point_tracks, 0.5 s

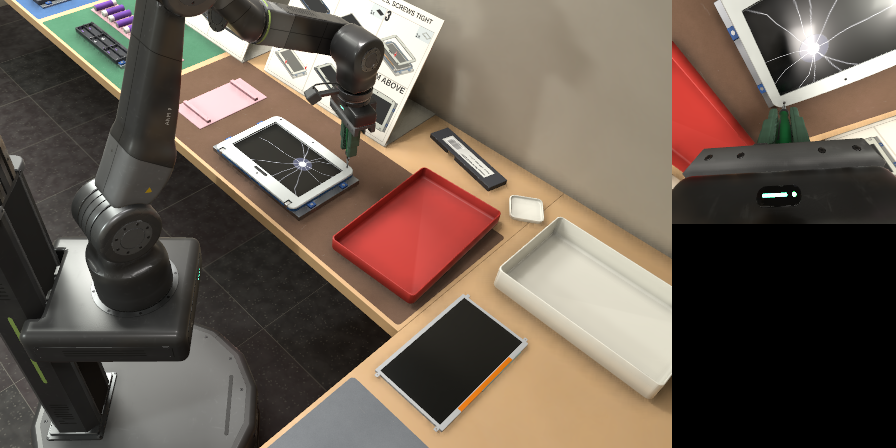R 27 -160 1288, -6 69 72, -44 -67 60, 17. Base. Camera 900, 5 -69 -72
0: (352.8, 97.9, 1.202)
1: (351.9, 151.4, 1.277)
2: (343.9, 140.9, 1.300)
base: (0.000, 0.000, 0.000)

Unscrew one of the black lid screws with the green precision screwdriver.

0: (352.9, 97.2, 1.200)
1: (345.8, 149.2, 1.278)
2: (350.1, 141.4, 1.296)
